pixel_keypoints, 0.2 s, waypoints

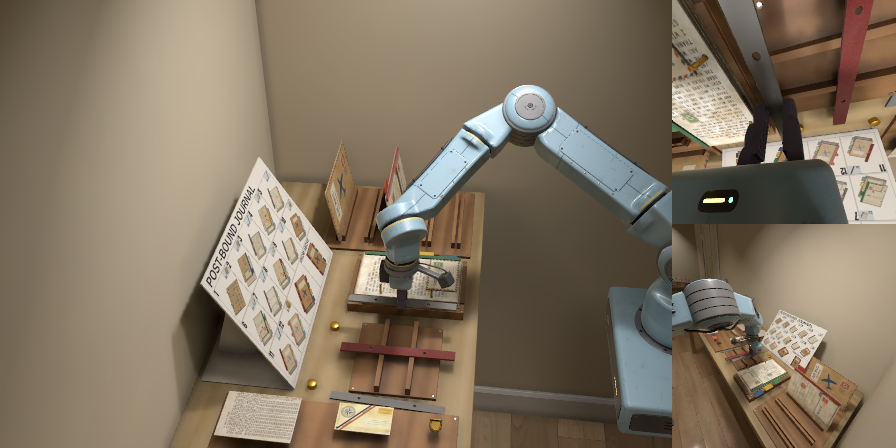R 134 157 1694, 5 80 60, -19 60 -78, 17. Base. Camera 1240, -5 -79 -61

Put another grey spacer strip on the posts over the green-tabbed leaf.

R567525519568588515566598522 B500499500
